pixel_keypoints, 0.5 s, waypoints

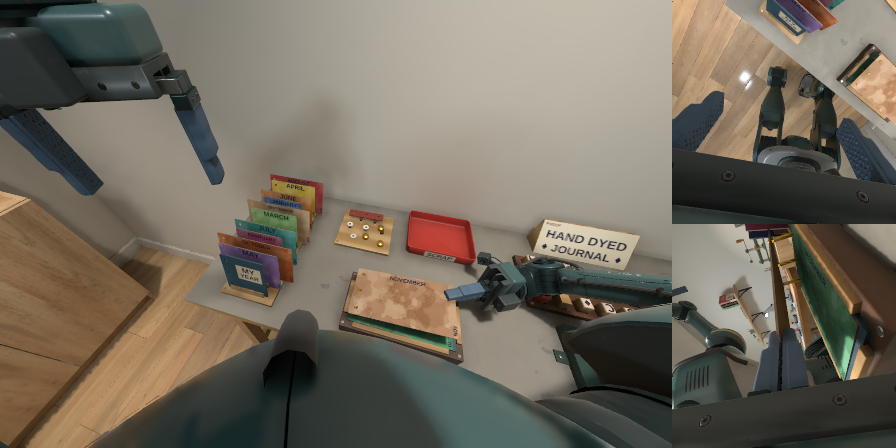R 238 148 462, -98 17 -4, 9 71 70, 1. L -184 -49 223, 0 69 73, 99 -10 10, 110. Base. Head -8 47. Camera 528, 0 -69 -73

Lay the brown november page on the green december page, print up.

R668582480611602508610607498 L197175500 B500500500
